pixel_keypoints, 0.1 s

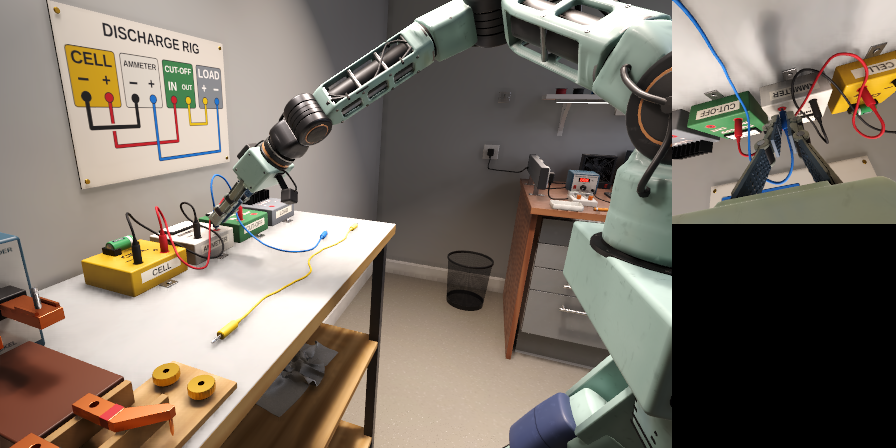R -238 -20 777, -68 58 46, -37 27 -89, 11. Base. Camera 298, 2 -96 -30

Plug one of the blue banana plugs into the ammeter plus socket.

R420441505390494498384497510 B500500500
